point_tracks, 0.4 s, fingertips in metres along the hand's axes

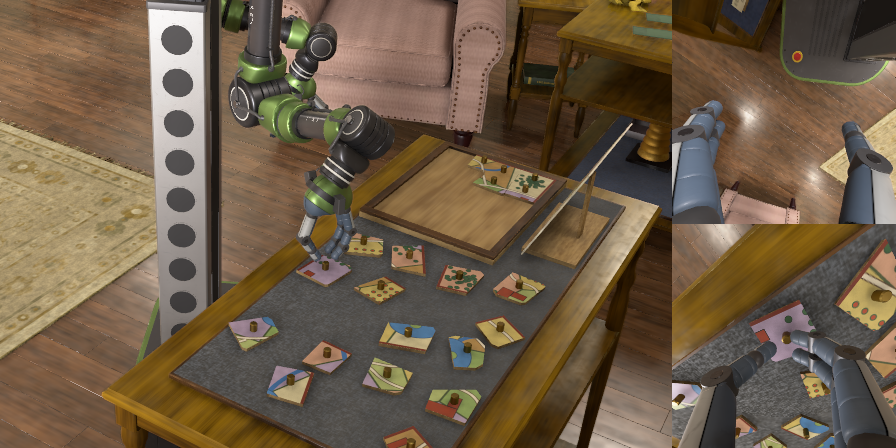R -20 49 1796, -6 85 52, 85 -23 47, 16, tips 0 -17 145, 12 16 147, -12 16 147. L -81 -234 2462, 10 85 51, -99 7 8, 126, tips 0 75 145, 12 -74 147, -12 -74 147. Base. Camera 1826, 6 -85 -52
0: (327.4, 192.4, 1.734)
1: (315.3, 252.4, 1.788)
2: (332.2, 247.7, 1.805)
3 thumb: (0.000, -0.017, 0.145)
4 index: (0.012, 0.016, 0.147)
5 middle: (-0.012, 0.016, 0.147)
10: (296.5, 83.8, 2.401)
11: (273.2, 130.8, 2.468)
12: (331.6, 126.2, 2.456)
13 thumb: (0.000, 0.075, 0.145)
14 index: (0.012, -0.074, 0.147)
15 middle: (-0.012, -0.074, 0.147)
base: (0.000, 0.000, 0.000)

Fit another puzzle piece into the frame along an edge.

0: (327.6, 202.4, 1.744)
1: (317.5, 260.8, 1.801)
2: (329.5, 257.4, 1.813)
3 thumb: (0.000, -0.012, 0.145)
4 index: (0.012, 0.011, 0.147)
5 middle: (-0.012, 0.012, 0.147)
10: (296.5, 83.8, 2.401)
11: (273.2, 130.7, 2.468)
12: (331.6, 126.2, 2.456)
